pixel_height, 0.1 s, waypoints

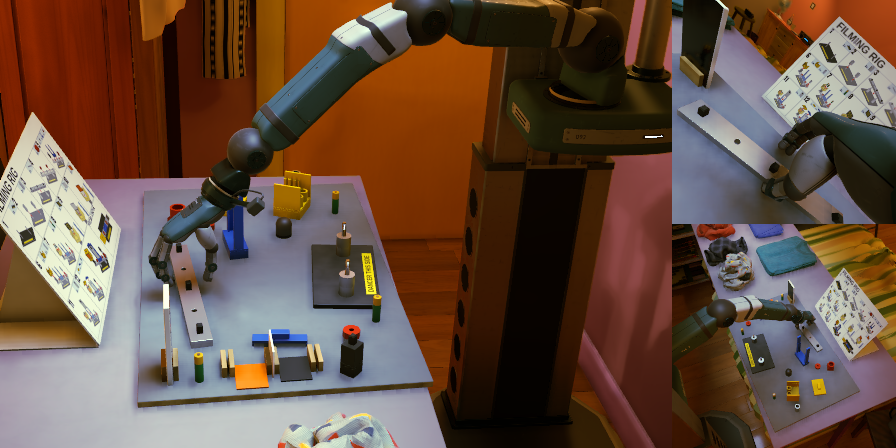R -219 834 1399, 2 100 -6, -96 0 -27, 49, tips 15 14 125, 21 79 126, 4 79 125. Base. Camera 885, 2 46 89, 100 -4 0

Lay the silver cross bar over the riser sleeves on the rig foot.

R187286030500500500499t500499500i500500500m499500500 B500500500
